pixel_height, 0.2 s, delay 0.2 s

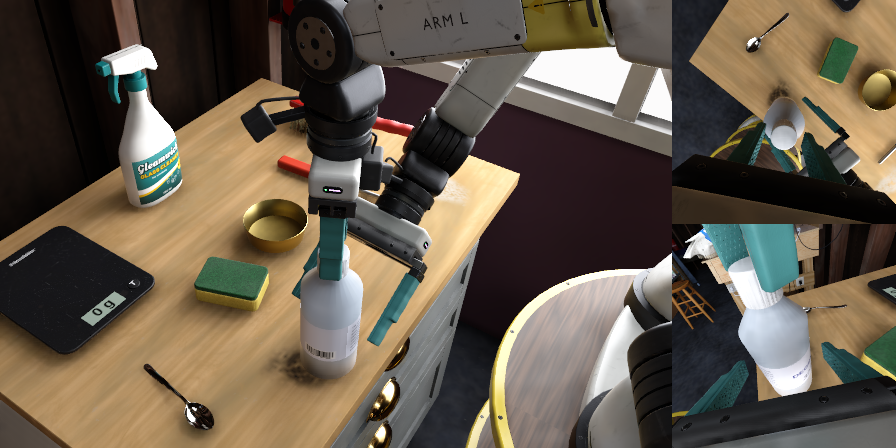R 27 614 523, -49 57 -66, -80 1 60, 110. L 17 490 511, 0 100 0, 10 0 100, 55. Camera 694, 3 66 75, 100 -4 0

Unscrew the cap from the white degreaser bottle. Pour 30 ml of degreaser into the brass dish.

R323335059500500500500 L332260185500500500500
